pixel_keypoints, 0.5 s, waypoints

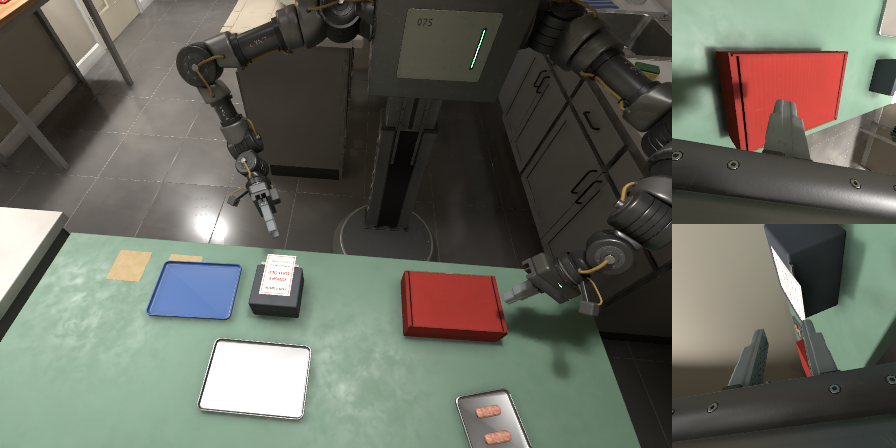R -167 17 908, 35 87 -35, 0 37 93, 36. L 389 164 764, -58 54 61, -80 -53 -29, 0. Base. Camera 866, 2 -58 -81

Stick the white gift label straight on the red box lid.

R429479499 L724572500 B500500500
